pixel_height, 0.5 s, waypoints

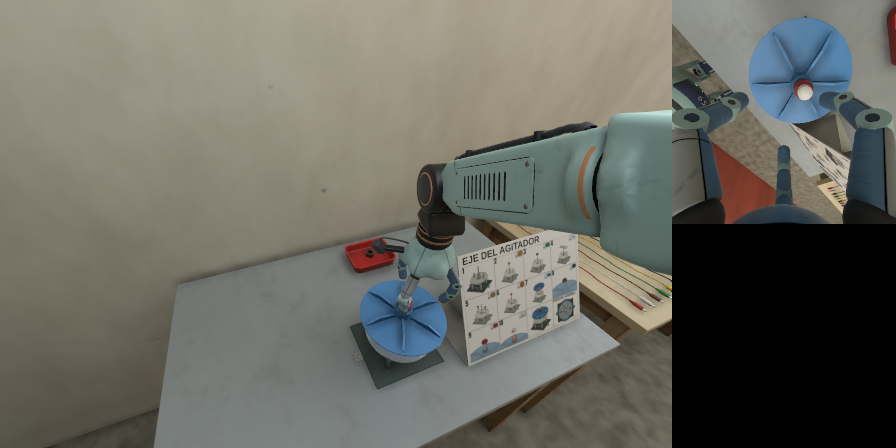R 167 447 346, 0 100 1, 66 -1 75, 89, tips 0 -53 147, 46 26 147, -46 26 147. Base. Camera 721, 0 61 79, 100 0 0

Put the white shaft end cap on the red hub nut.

R435322297499500500501t500500500i500500500m500500499
